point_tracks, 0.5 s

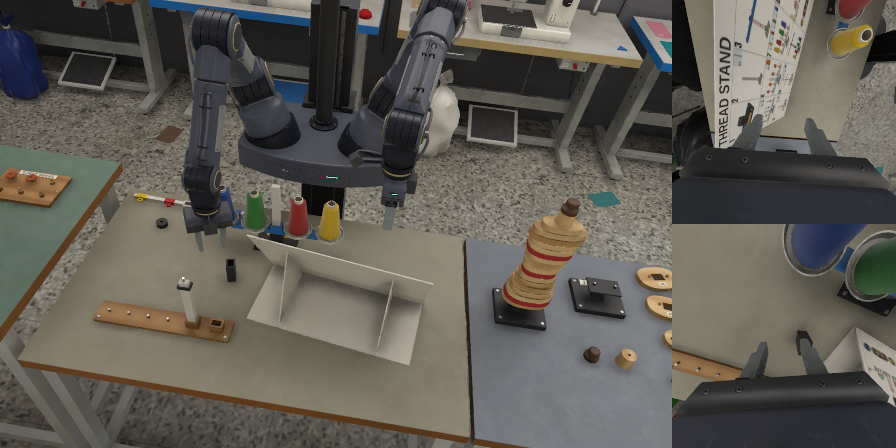R -319 51 1331, -7 71 70, 95 -17 26, 46. L 118 -22 1150, -6 71 70, 14 -69 71, 60. Base. Camera 1099, 6 -71 -70
0: (206.1, 209.0, 1.247)
1: (198.1, 245.2, 1.322)
2: (224.1, 240.6, 1.339)
10: (395.5, 170.7, 1.066)
11: (389.2, 201.0, 1.178)
12: (386.6, 225.4, 1.121)
base: (0.000, 0.000, 0.000)

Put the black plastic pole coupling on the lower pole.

0: (225.2, 221.3, 1.250)
1: (216.0, 255.1, 1.330)
2: (242.1, 253.9, 1.338)
10: (395.6, 171.0, 1.066)
11: (389.2, 201.2, 1.179)
12: (386.7, 225.6, 1.122)
